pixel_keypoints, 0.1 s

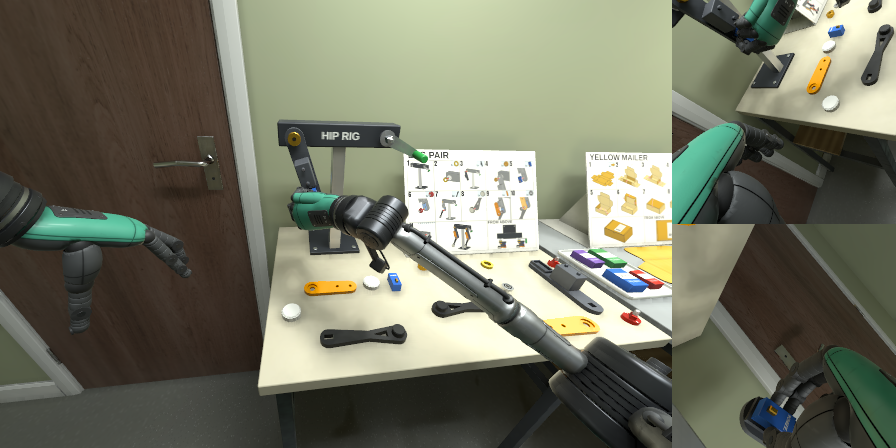R -52 -53 532, -13 -49 86, -95 32 4, 18, tips 15 26 124, 23 60 125, 5 59 125, -11 43 56, -22 42 51. L -262 90 322, -4 87 48, -54 39 -75, 96, tips 15 12 123, 21 -106 124, 4 -106 125, -13 -107 122, -28 -104 102. Base. Camera 404, 4 -87 -48

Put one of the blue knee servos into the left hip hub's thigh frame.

R479506483487459487466470487t500499500i500502500m500503500r500500500l501499501 L264479499
